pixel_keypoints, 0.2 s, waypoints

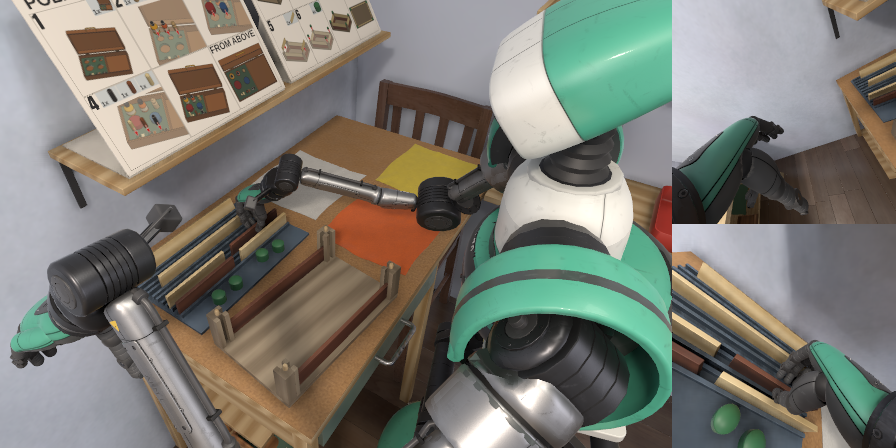R -202 3 1131, -4 74 67, -83 -40 39, 14, tips 15 32 125, 21 61 125, 4 61 125, -13 62 122, -27 63 109. L -287 155 548, 0 76 65, 94 22 -25, 96, tips 15 12 123, 21 -106 124, 4 -106 125, -13 -107 122, -28 -104 102. Base. Camera 1585, 0 -76 -65

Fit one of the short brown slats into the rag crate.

R413444503424507501411497504t500500500i500500500m500500500r500500500 L220592500 B500500500
